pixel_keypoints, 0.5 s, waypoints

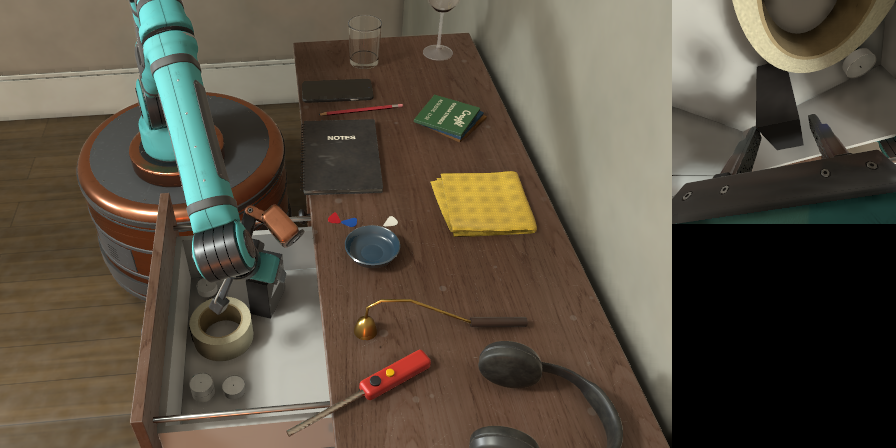R -140 92 1305, 18 21 96, -96 -20 22, 65. Camera 1064, -1 -72 -69

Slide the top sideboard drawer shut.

R383507435430536438388518442
